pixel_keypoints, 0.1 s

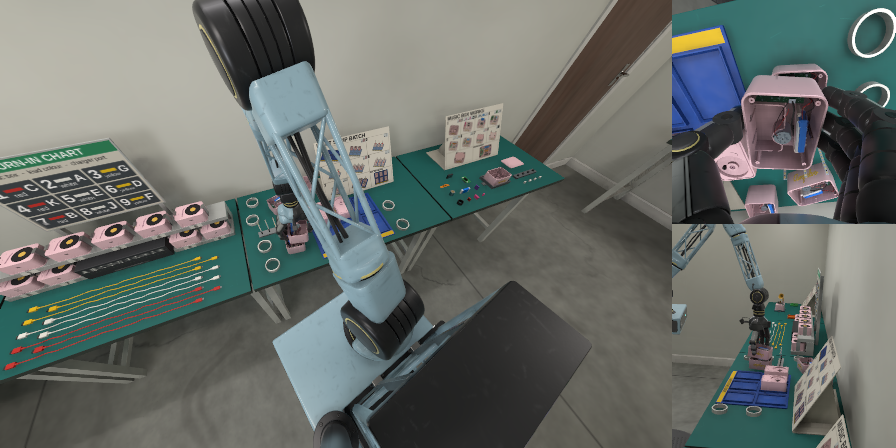R -165 26 963, 0 60 80, -99 12 -10, 76, tips 0 -51 175, 30 49 178, 0 48 178, -30 48 178. Camera 1698, 0 -60 -80

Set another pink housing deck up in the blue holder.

R466471510478502497460502506t500522497i500488499m500489499r500488499
